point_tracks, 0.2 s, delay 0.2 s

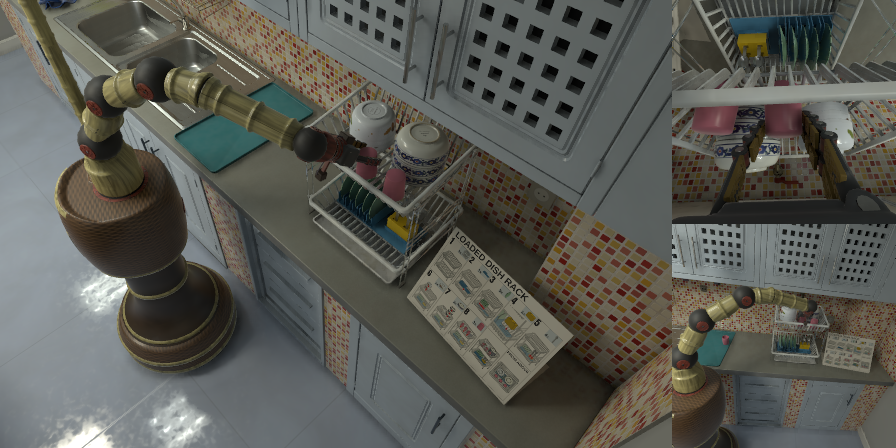R 89 -195 1432, 54 -2 84, -70 -57 44, 55. Base. Camera 1424, 0 -61 -79
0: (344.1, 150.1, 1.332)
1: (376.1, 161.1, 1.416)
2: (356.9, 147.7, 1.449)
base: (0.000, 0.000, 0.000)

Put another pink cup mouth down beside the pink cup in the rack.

0: (343.6, 153.2, 1.341)
1: (377.9, 165.6, 1.421)
2: (354.1, 148.9, 1.463)
